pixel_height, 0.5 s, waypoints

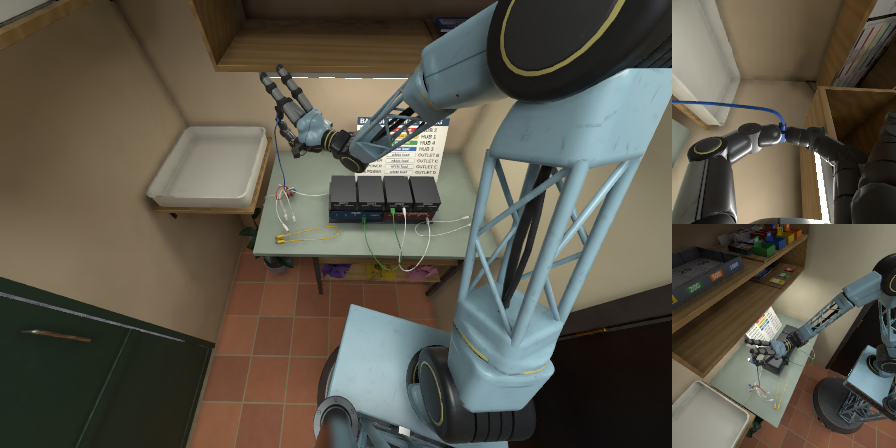R -171 416 655, -83 0 56, 0 -100 1, 3, tips 0 -16 158, 30 126 156, 0 11 159, -30 124 157. Base. Camera 896, 0 83 55, 100 0 0

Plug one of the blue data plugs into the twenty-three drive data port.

R278117480500500500497t500518488m500473481r500502498 B500500500
